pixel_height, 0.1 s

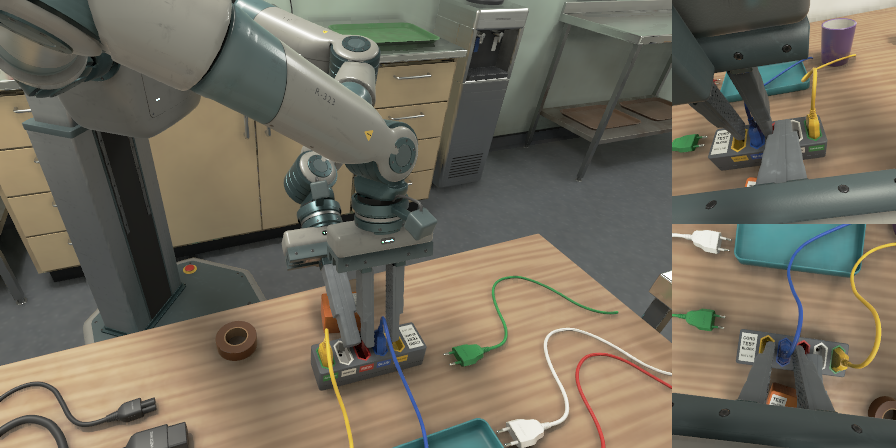R 85 482 398, 8 96 -25, -95 0 -31, 26. L 44 490 394, 26 49 -83, -95 0 -30, 0. Camera 546, 3 60 80, 100 -5 0

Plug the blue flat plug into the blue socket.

R379332063500500500500 L349344038504500502500
